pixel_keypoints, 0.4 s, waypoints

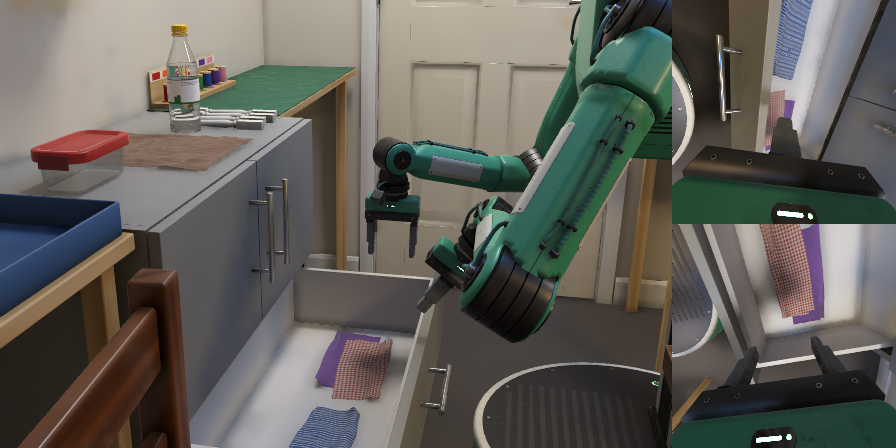R 120 56 1660, 0 95 32, -97 -7 22, 78. L 163 147 1403, -58 72 39, -78 -62 -2, 0. Base. Camera 1127, 0 -95 -32

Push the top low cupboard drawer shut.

R566443499591524498540519500 L660596491602642489609654490 B500500500
